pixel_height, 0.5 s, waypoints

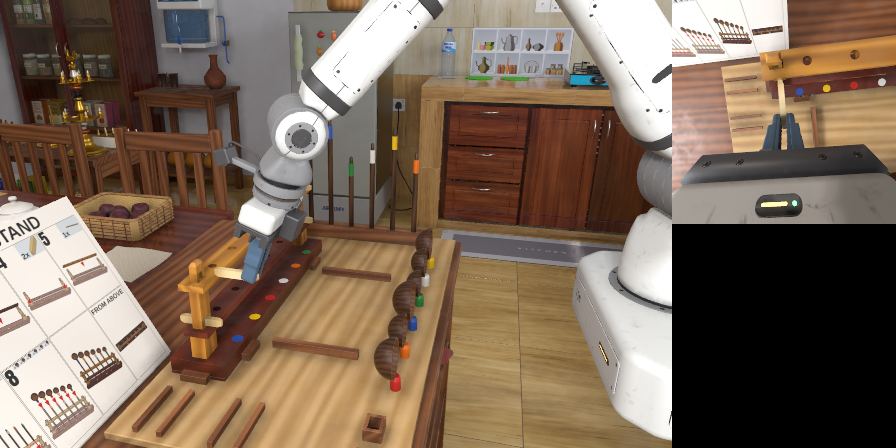R -123 355 730, -33 94 10, 29 0 96, 7. Base. Camera 542, 0 36 93, 100 1 0

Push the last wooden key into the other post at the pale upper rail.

R247270188500497501493 B500500500
